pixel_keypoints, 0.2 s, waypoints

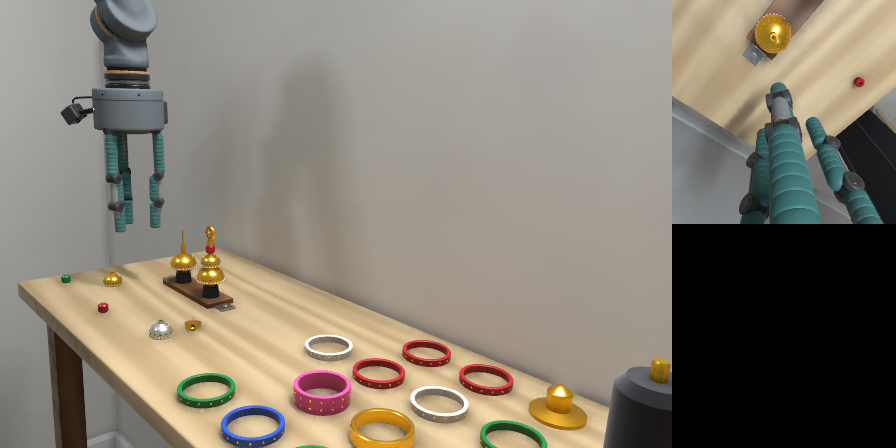R -314 -8 903, -3 97 22, 61 19 -77, 46. Base. Camera 309, 4 -98 -22

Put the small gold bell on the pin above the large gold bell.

R272425513270530512284545512 B500500500
